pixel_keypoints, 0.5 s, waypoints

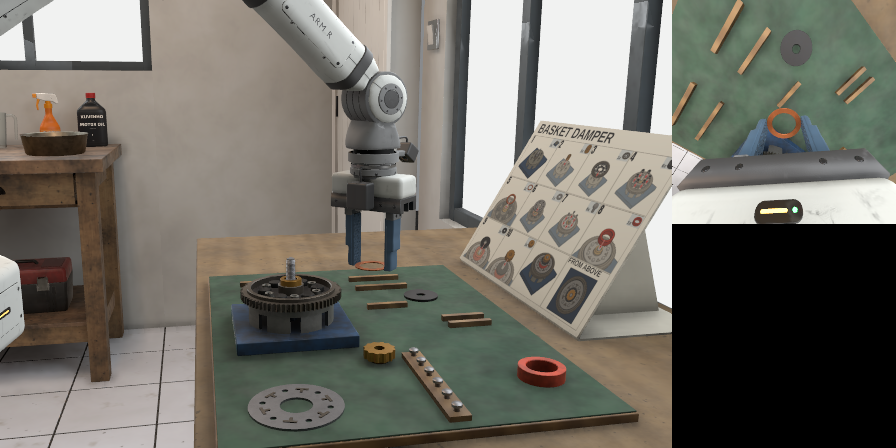R 51 49 959, 0 98 21, 84 11 -53, 48. Base. Camera 1155, 0 -98 -21

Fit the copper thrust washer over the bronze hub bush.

R477369422458503417498508431 B500500500
